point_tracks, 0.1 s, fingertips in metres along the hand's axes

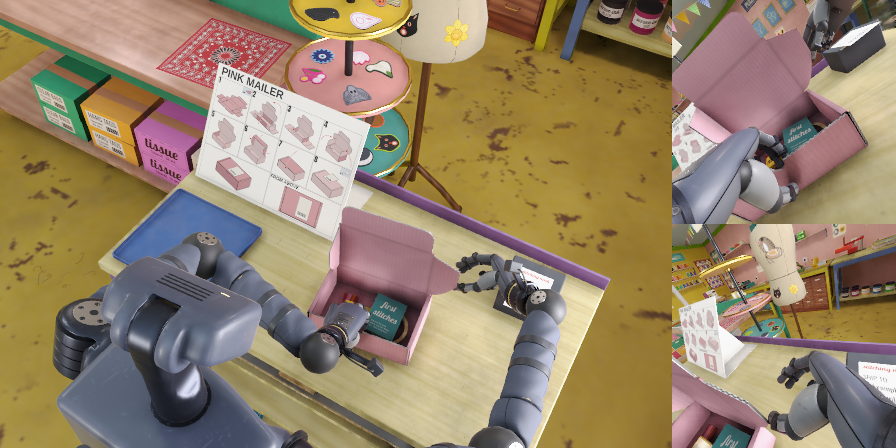R 263 111 1492, -79 18 59, 33 -68 65, 39, tips 15 20 125, 23 74 126, 6 74 126, -9 40 67, -21 39 60. L 43 231 1492, 9 42 90, -39 85 -35, 28, tips 15 -25 124, 23 -69 125, 6 -69 125, -10 -40 64, -22 -39 60. Base. Camera 2190, 1 -64 -76
0: (513.3, 267.1, 1.422)
1: (457.0, 286.0, 1.473)
2: (462.9, 265.3, 1.512)
3 thumb: (0.015, 0.020, 0.125)
4 index: (0.023, 0.074, 0.126)
5 middle: (0.006, 0.074, 0.126)
6 ring: (-0.009, 0.040, 0.067)
7 little: (-0.021, 0.039, 0.060)
10: (351.2, 315.7, 1.384)
11: (350.9, 343.2, 1.484)
12: (359.6, 322.4, 1.501)
13 thumb: (0.015, -0.025, 0.124)
14 index: (0.023, -0.069, 0.125)
15 middle: (0.006, -0.069, 0.125)
16 ring: (-0.010, -0.040, 0.064)
17 little: (-0.022, -0.039, 0.060)
base: (0.000, 0.000, 0.000)

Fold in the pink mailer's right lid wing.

0: (507.0, 273.1, 1.416)
1: (450.7, 291.3, 1.468)
2: (457.1, 270.3, 1.506)
7 little: (-0.022, 0.039, 0.059)
10: (350.9, 318.4, 1.395)
11: (351.0, 346.2, 1.494)
12: (359.6, 325.5, 1.512)
14 index: (0.023, -0.069, 0.124)
16 ring: (-0.009, -0.039, 0.075)
17 little: (-0.021, -0.039, 0.060)
